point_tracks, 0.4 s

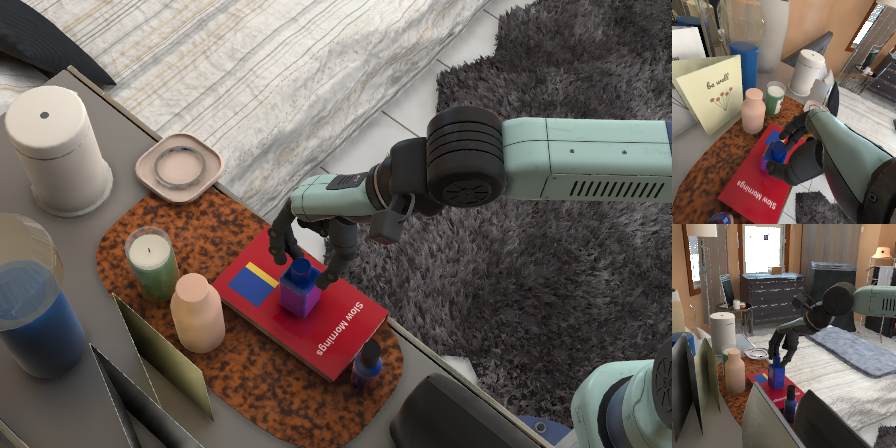R -33 45 915, -24 73 64, -87 -46 20, 32, tips 22 22 125, 21 75 125, 4 62 124, -10 40 65, -21 39 60. Camera 931, 6 -49 -87
0: (330.8, 180.5, 0.839)
1: (325.2, 274.0, 0.910)
2: (285.0, 252.2, 0.921)
3: (0.022, 0.022, 0.125)
4: (0.021, 0.075, 0.125)
5: (0.004, 0.062, 0.124)
6: (-0.010, 0.040, 0.065)
7: (-0.021, 0.039, 0.060)

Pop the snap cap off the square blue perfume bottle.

0: (330.7, 183.2, 0.844)
1: (323.8, 275.1, 0.916)
2: (287.3, 255.3, 0.925)
3: (0.022, 0.030, 0.125)
4: (0.021, 0.070, 0.125)
5: (0.004, 0.066, 0.125)
